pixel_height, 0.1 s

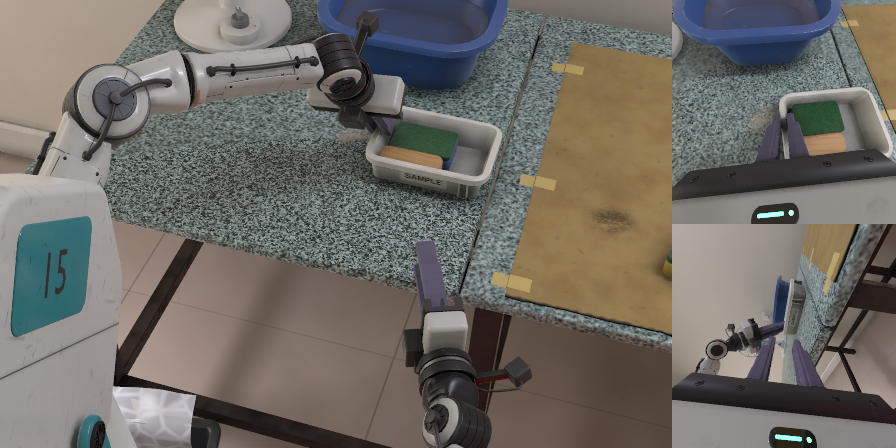R 117 953 893, -7 0 100, 0 100 0, 32. L 68 955 1178, 27 81 52, 94 -12 -31, 12. Camera 1004, 0 70 71, 100 0 0

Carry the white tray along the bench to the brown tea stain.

R424261051 L379125048500500500488
